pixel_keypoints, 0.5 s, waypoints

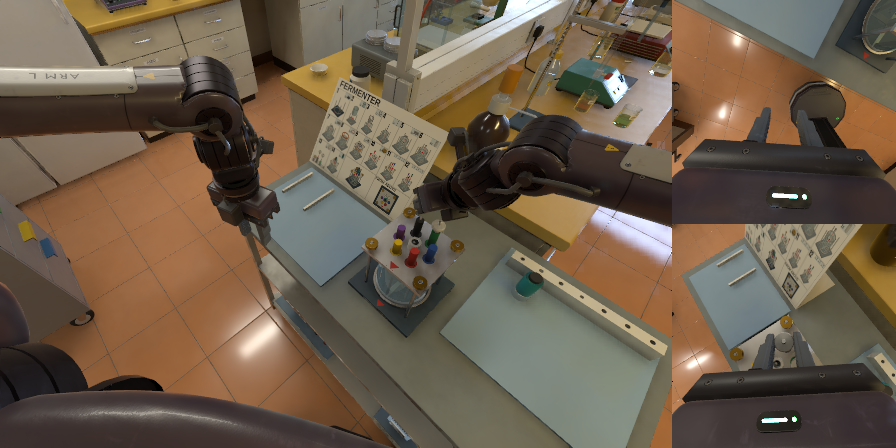R 184 -44 635, -14 8 99, 97 -19 16, 26. L -155 18 600, 0 63 78, 88 36 -30, 37. Base. Camera 749, 0 -63 -78

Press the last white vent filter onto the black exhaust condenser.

R616462525582476524591473517 L404446500 B500500500
